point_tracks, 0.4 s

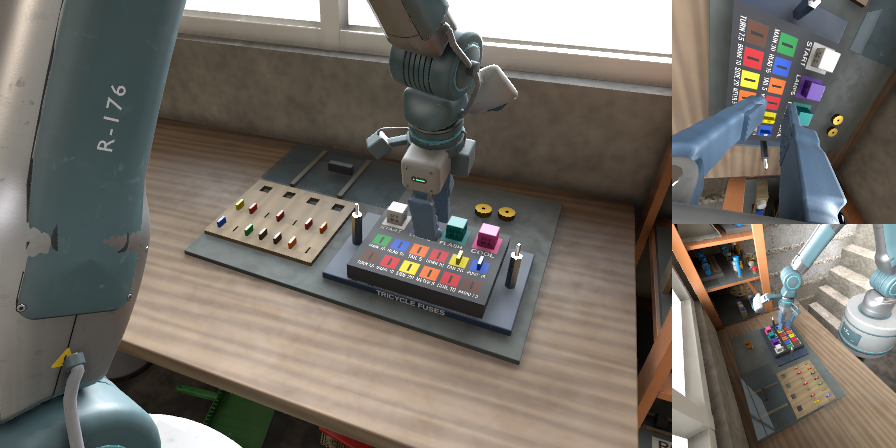R 140 -11 744, 14 66 74, 43 -71 55, 23. Base. Camera 559, -4 -80 -60
0: (434.8, 149.5, 0.655)
1: (429.8, 225.9, 0.732)
2: (440.0, 204.1, 0.756)
base: (0.000, 0.000, 0.000)

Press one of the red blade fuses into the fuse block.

0: (348.6, 122.6, 0.700)
1: (351.7, 197.7, 0.776)
2: (363.7, 178.3, 0.800)
